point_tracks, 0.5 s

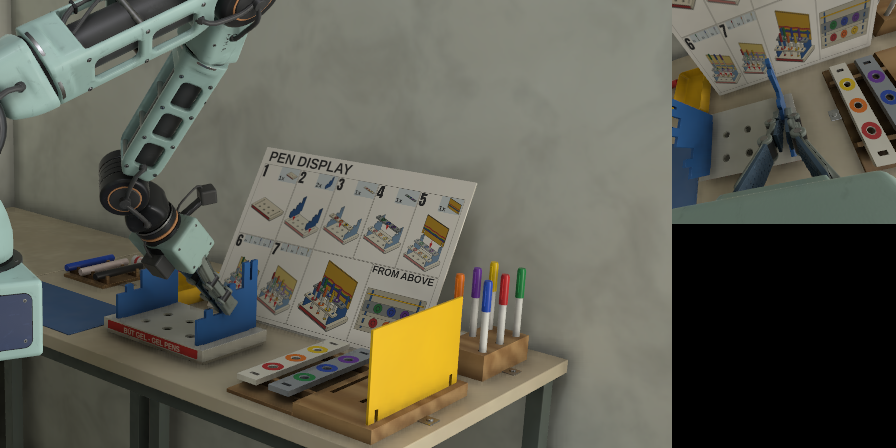R -172 115 1668, 39 61 69, 78 18 -60, 5. Base. Camera 567, 5 -97 -23
0: (181.7, 252.4, 1.585)
1: (214.9, 297.6, 1.676)
2: (226.6, 301.3, 1.661)
base: (0.000, 0.000, 0.000)

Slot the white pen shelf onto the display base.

0: (181.7, 253.1, 1.586)
1: (210.3, 296.8, 1.682)
2: (231.2, 303.3, 1.655)
